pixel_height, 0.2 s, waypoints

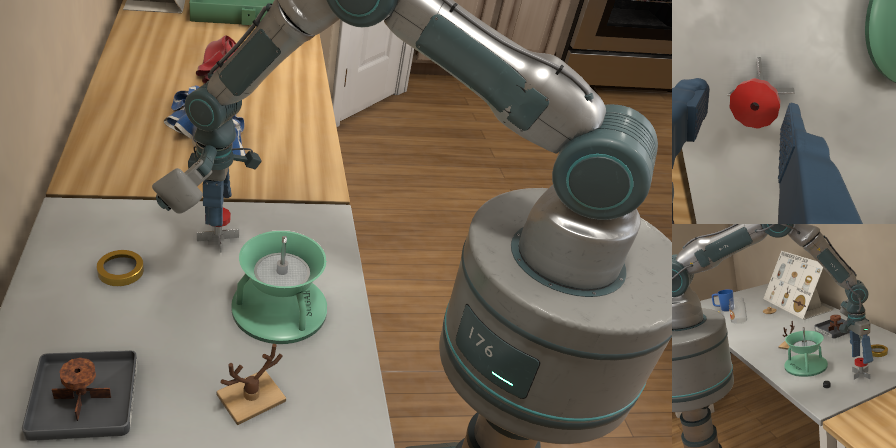R -154 841 1079, 0 100 0, -7 0 -100, 68. Base. Camera 920, 6 61 79, 100 -10 0

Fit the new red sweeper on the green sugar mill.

R214226051500500500489 B501500500
